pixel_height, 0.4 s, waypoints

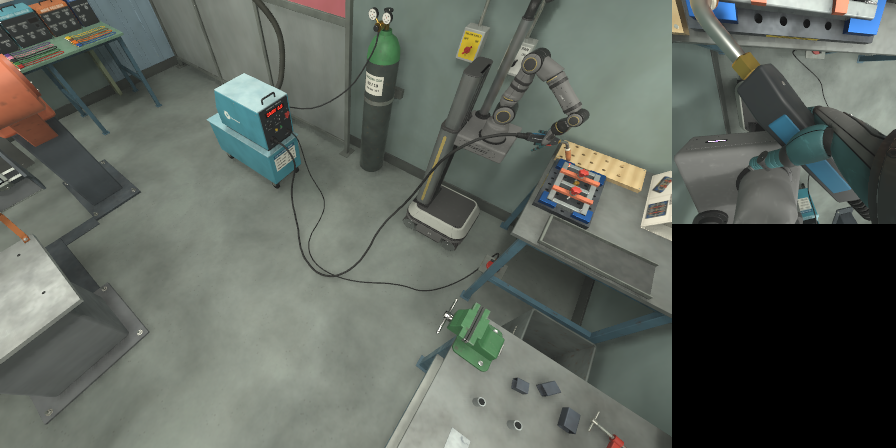R 1015 961 1185, -17 50 85, -16 84 -53, 49, tips 29 9 107, 19 106 95, 4 37 79. Base. Camera 1325, -1 83 56, 100 2 0

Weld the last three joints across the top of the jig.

R535136365500501507485t504523497i500495503m500491489 B500500500
